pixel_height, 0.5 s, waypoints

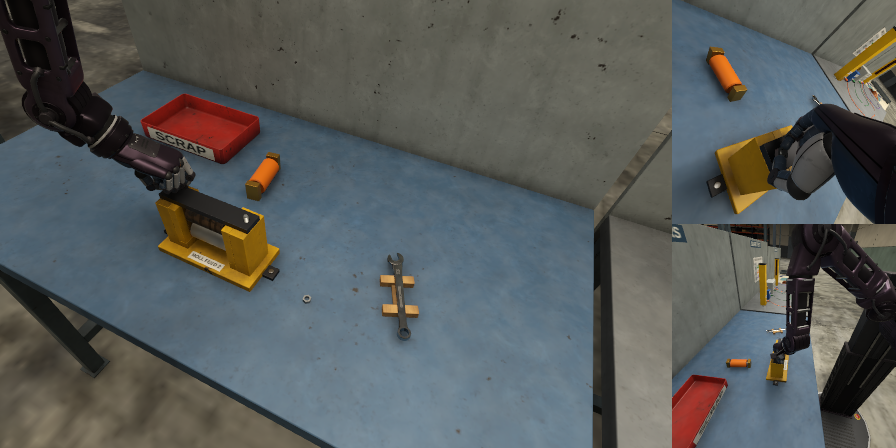R -253 451 492, 0 100 0, 99 0 13, 3, tips 15 27 90, 15 49 92, 5 38 53, -8 36 47, -18 35 43. Base. Camera 573, 4 72 69, 100 -5 0

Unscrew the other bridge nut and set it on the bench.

R171190122501590501504t499497500i499503500m500500501r500499500l500500500 B500500500
